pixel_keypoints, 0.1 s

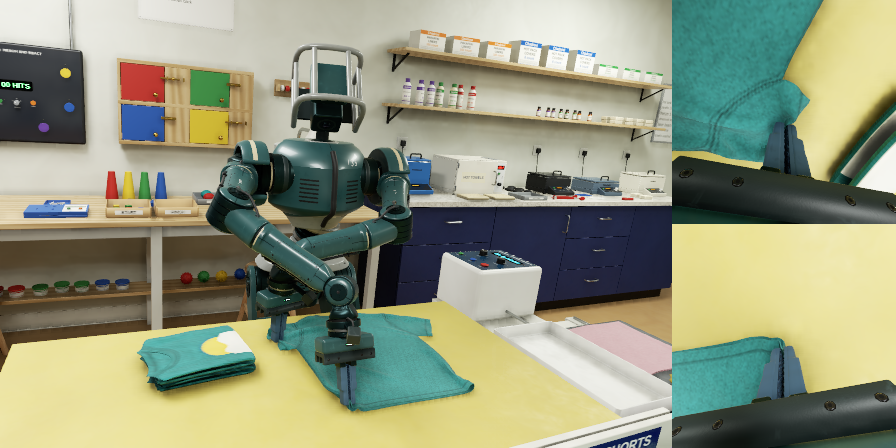R 23 341 952, 6 100 -8, -90 2 -43, 4. L -143 272 1178, -12 96 27, -75 9 -66, 3. Base. Camera 1368, 8 -97 -23

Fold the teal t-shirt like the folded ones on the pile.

R509661501518751502505754499 L449589499441658501446656496 B500500500
